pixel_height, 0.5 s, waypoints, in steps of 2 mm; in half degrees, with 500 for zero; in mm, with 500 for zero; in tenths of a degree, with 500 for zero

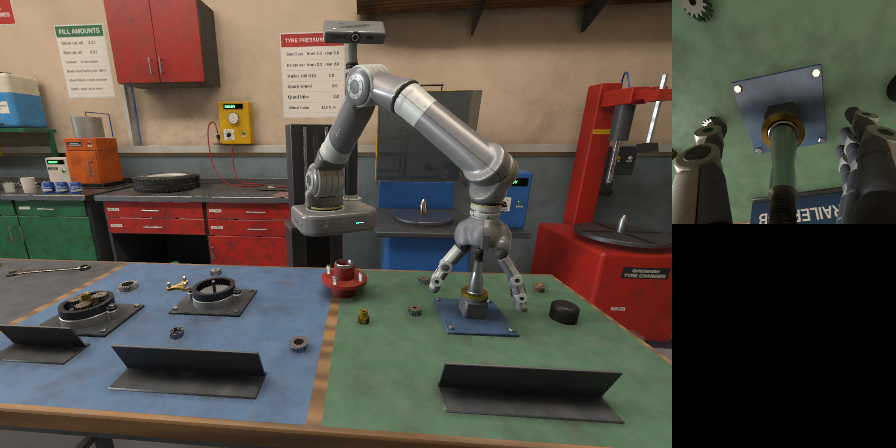R 320 339 654, 0 100 -1, 95 0 -33, 152, tips 0 -91 176, 30 89 178, 0 89 179, -30 89 178. Base. Camera 1261, 0 26 96, 100 1 0

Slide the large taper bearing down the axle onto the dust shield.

R479252507500500500466t500517499i500477500m500477500r500477500 B500500500
